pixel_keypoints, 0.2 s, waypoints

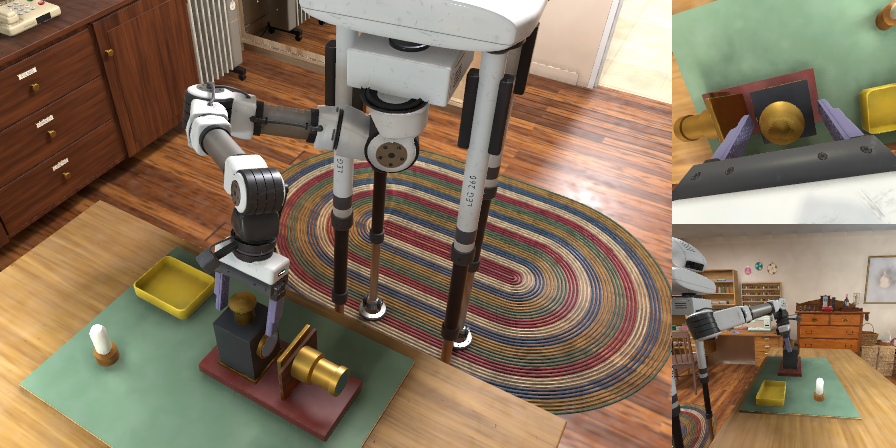R -145 146 1032, -14 87 48, -85 -35 39, 90. Base. Camera 946, 0 -74 -67

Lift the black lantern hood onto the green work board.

R416544503437658503385618502 B500500500
